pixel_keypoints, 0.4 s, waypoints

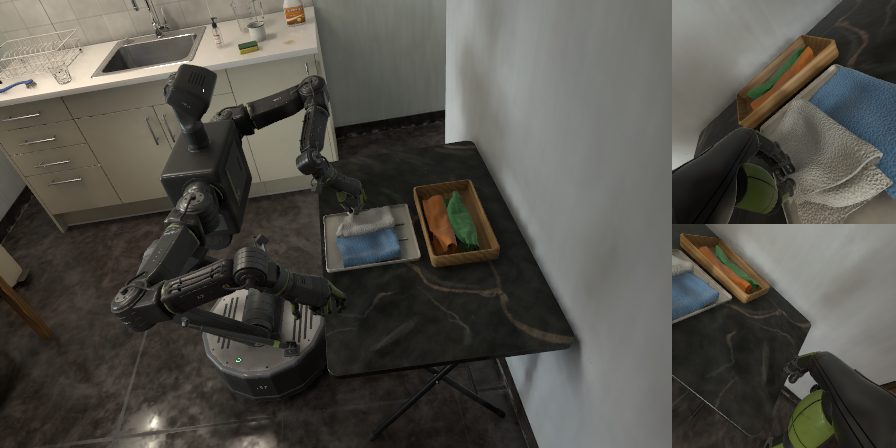R -41 196 1074, 14 73 66, 98 -21 2, 80, tips 15 -1 124, 24 94 126, 7 94 125, -10 41 66, -21 39 59. L 54 -45 1511, 15 73 67, -99 11 10, 2, tips 16 -41 123, 23 -58 125, 6 -57 124, -10 -43 56, -22 -42 51. Base. Camera 1029, -15 -73 -66

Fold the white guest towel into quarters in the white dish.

R472575500461634500502621500t500500500i500500500m500500500r500500500l500501500 L511438495513482495517481495t500490496i499506498m500505498r500500500l500500500 B500500500
